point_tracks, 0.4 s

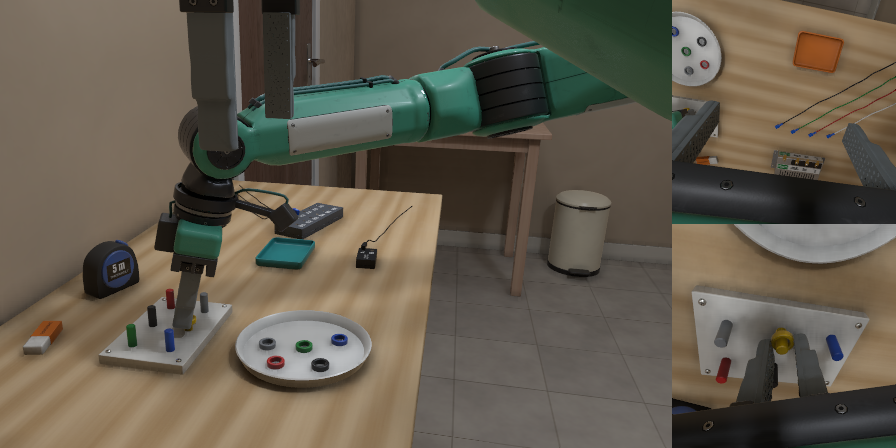R -179 104 709, -24 93 28, 17 32 -93, 19. L -54 -72 393, -1 95 32, -20 32 -93, 110. Camera 367, 2 -95 -32
0: (201.0, 216.0, 0.675)
1: (184.0, 303.5, 0.727)
2: (181.9, 318.6, 0.691)
10: (245.6, -92.3, 0.354)
11: (213.9, 129.4, 0.332)
12: (280.1, 99.9, 0.453)

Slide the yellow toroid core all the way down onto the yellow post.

0: (201.1, 224.5, 0.679)
1: (183.8, 312.5, 0.726)
2: (182.2, 324.8, 0.698)
10: (245.9, -92.2, 0.354)
11: (213.9, 129.4, 0.332)
12: (280.1, 100.1, 0.453)
